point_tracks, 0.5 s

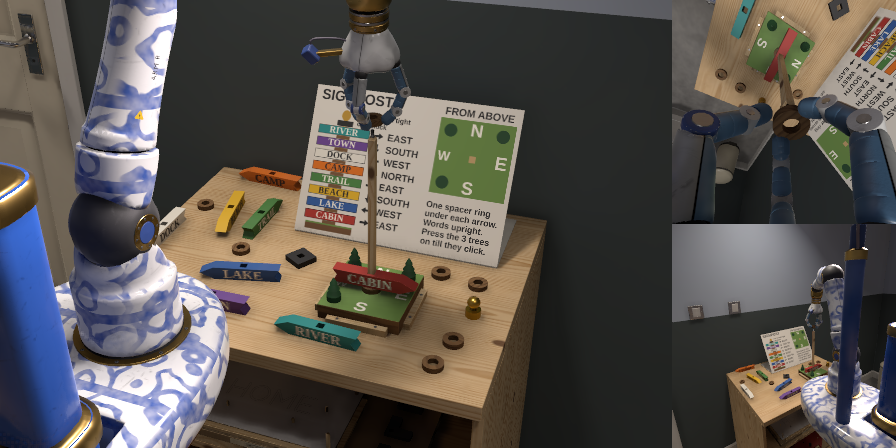R 54 -168 1348, 4 83 56, 37 -53 76, 30, tips 0 -21 144, 23 10 145, -22 9 145. Base. Camera 1666, -2 -86 -51
0: (368.5, 44.5, 1.281)
1: (364.1, 123.6, 1.328)
2: (374.9, 109.6, 1.367)
3: (0.000, -0.021, 0.144)
4: (0.023, 0.010, 0.145)
5: (-0.022, 0.009, 0.145)
base: (0.000, 0.000, 0.000)

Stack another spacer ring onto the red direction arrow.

0: (366.3, 77.4, 1.299)
1: (365.6, 150.2, 1.359)
2: (373.1, 138.6, 1.385)
3: (0.000, -0.020, 0.143)
4: (0.014, 0.008, 0.142)
5: (-0.013, 0.008, 0.142)
